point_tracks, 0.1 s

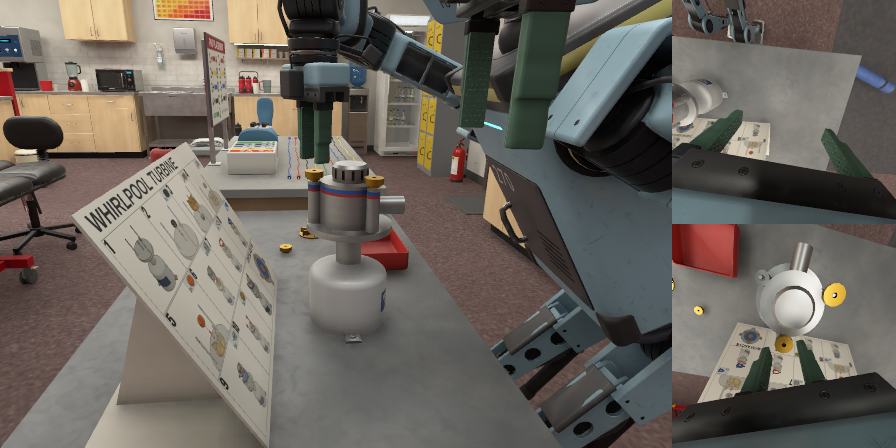R -32 -103 623, -1 95 32, 52 28 -81, 35. L 115 -76 312, -2 95 32, -4 32 -95, 110. Base. Camera 375, 1 -95 -32
0: (313.1, 63.7, 0.585)
1: (304.4, 149.1, 0.645)
2: (322.7, 154.6, 0.601)
10: (518.7, -75.1, 0.273)
11: (528.0, 128.6, 0.250)
12: (469.9, 111.4, 0.373)
base: (0.000, 0.000, 0.000)

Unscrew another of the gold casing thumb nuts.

0: (312.5, 63.8, 0.585)
1: (312.3, 148.9, 0.649)
2: (314.1, 155.0, 0.597)
10: (518.6, -74.7, 0.273)
11: (527.8, 129.0, 0.250)
12: (469.9, 111.6, 0.373)
